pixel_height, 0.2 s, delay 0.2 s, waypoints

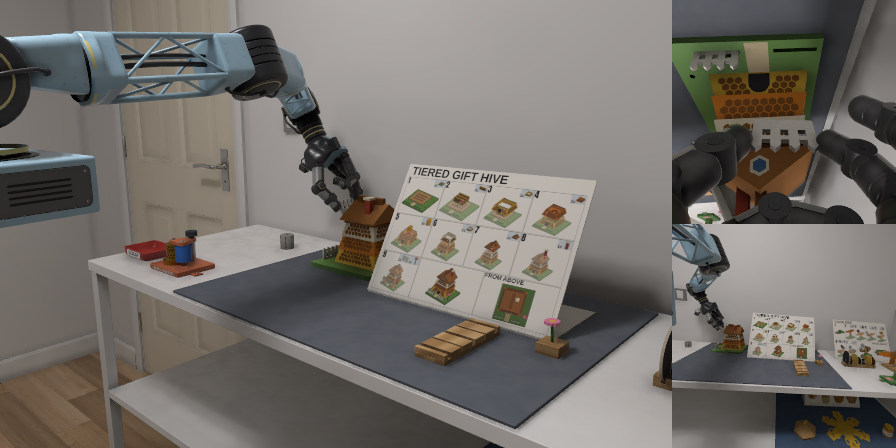R 19 285 1586, 41 86 -31, 72 -9 69, 48, tips 0 -36 176, 30 56 178, 0 35 179, -30 -25 119. Camera 443, 0 22 98, 100 2 0

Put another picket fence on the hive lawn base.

R349227076500489496486t500503499i500500500m500494499r500500501
